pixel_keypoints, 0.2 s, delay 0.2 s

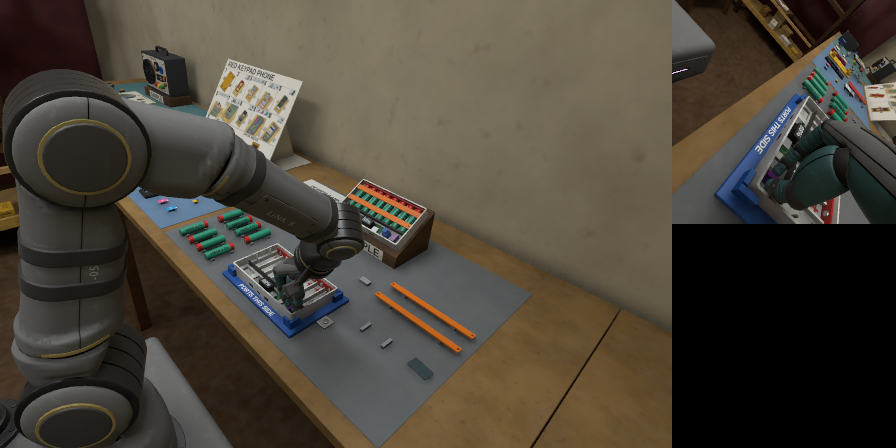R -77 140 683, 0 87 49, -67 -36 65, 1, tips 13 30 104, 13 49 105, 6 38 53. Base. Camera 508, 6 -85 -52

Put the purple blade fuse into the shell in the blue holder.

R451527495459620492450609498t500497500i500500500m500500500 B500500500
